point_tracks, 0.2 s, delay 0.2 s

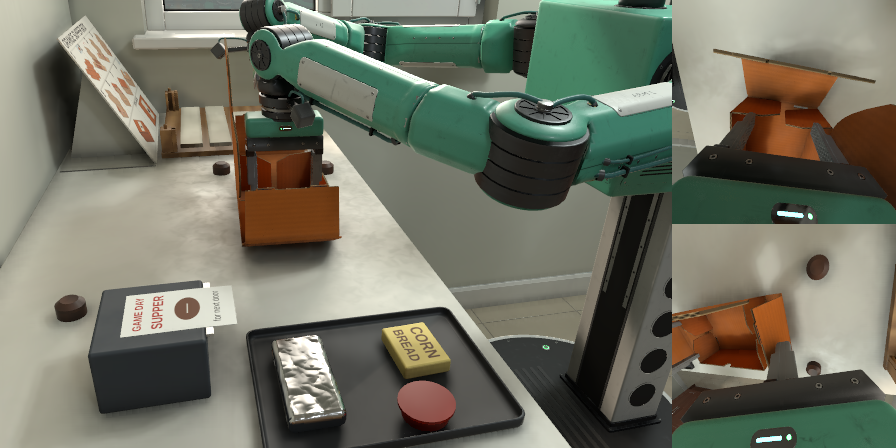R -133 -200 1117, 4 99 10, -18 -9 98, 0. L -79 -51 873, -3 90 44, -98 6 -18, 83. Base. Camera 421, 2 -90 -43
0: (264.8, 60.0, 1.105)
1: (268.1, 121.5, 1.107)
2: (267.5, 122.4, 1.127)
10: (282.7, 113.7, 0.821)
11: (250.4, 191.7, 0.864)
12: (316.6, 188.3, 0.883)
base: (0.000, 0.000, 0.000)

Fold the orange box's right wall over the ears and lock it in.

0: (263.9, 61.1, 1.105)
1: (267.9, 121.4, 1.084)
2: (266.0, 124.6, 1.143)
10: (281.6, 126.5, 0.829)
11: (250.7, 203.6, 0.872)
12: (316.9, 198.9, 0.890)
